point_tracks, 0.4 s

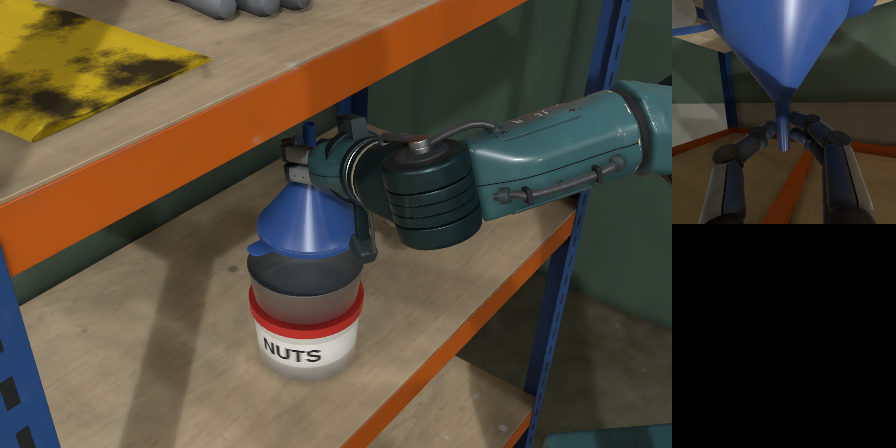R -24 -74 765, -41 -23 88, -90 24 -36, 12, tips 0 -14 122, 10 11 123, -10 12 123. Camera 620, 1 -83 -56
0: (365.5, 168.6, 0.659)
1: (325.6, 145.3, 0.770)
2: (296.7, 151.7, 0.759)
3: (0.000, -0.014, 0.122)
4: (0.010, 0.011, 0.123)
5: (-0.010, 0.012, 0.123)

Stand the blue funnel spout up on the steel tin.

0: (365.6, 200.2, 0.645)
1: (321.6, 173.8, 0.755)
2: (302.8, 177.9, 0.748)
3: (0.000, -0.009, 0.120)
4: (0.010, 0.008, 0.122)
5: (-0.010, 0.008, 0.122)
